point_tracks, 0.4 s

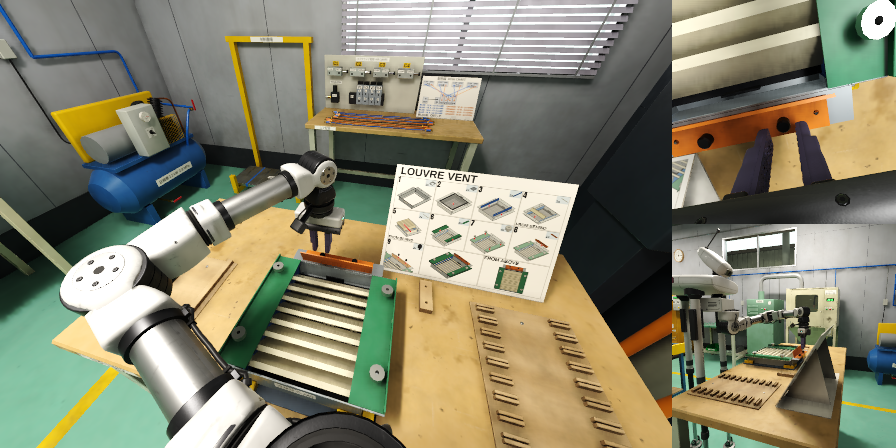R -38 60 640, 0 77 63, -97 -16 20, 24. Base. Head 0 39. Camera 550, 0 -78 -63
0: (318.6, 209.1, 0.564)
1: (328.5, 247.1, 0.636)
2: (312.8, 244.1, 0.645)
base: (0.000, 0.000, 0.000)
head: (-0.001, 0.681)

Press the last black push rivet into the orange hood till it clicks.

0: (283.7, 203.6, 0.514)
1: (298.7, 245.6, 0.586)
2: (281.9, 242.7, 0.593)
